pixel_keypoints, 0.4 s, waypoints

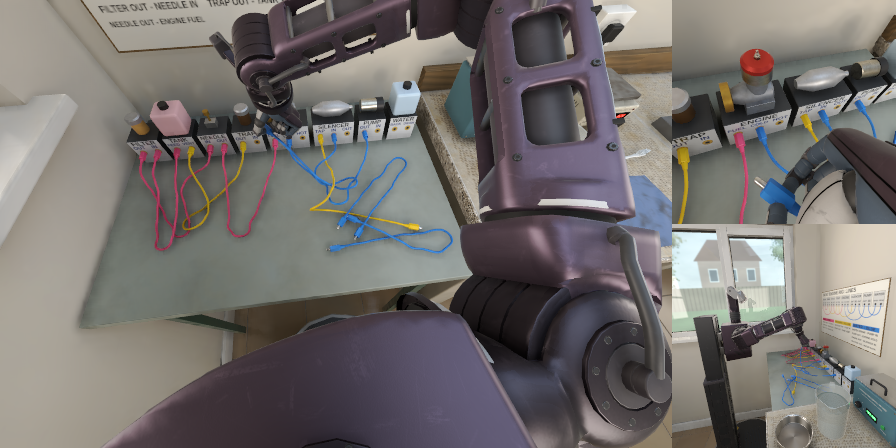R -140 -181 493, -54 45 71, 56 -44 70, 1, tips 17 29 90, 15 48 91, 6 38 52, -9 36 47, -18 35 42. Base. Head -19 62. Camera 526, 0 -47 -88

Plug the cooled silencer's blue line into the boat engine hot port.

R477317644446369629452370617t502520488i505480485m500500500r500500500l500500500 B500500500 E501500
